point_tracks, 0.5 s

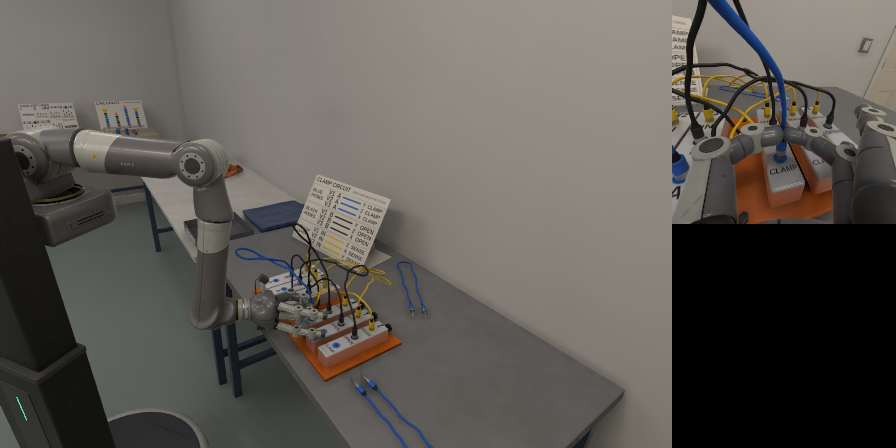R -71 231 1087, 95 -1 30, 28 36 -89, 0, tips 0 -13 159, 30 100 175, 0 9 161, -30 95 176. Base. Camera 1619, 3 -91 -41
0: (267.9, 307.1, 1.051)
1: (309.4, 302.0, 1.096)
2: (311.0, 305.9, 1.078)
3: (0.000, -0.013, 0.159)
4: (0.030, 0.100, 0.175)
5: (0.000, 0.009, 0.161)
6: (-0.030, 0.095, 0.176)
base: (0.000, 0.000, 0.000)

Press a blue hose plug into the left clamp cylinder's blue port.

0: (267.3, 308.6, 1.054)
1: (308.4, 306.3, 1.101)
2: (310.0, 310.0, 1.083)
3: (0.000, 0.003, 0.147)
5: (0.000, -0.017, 0.142)
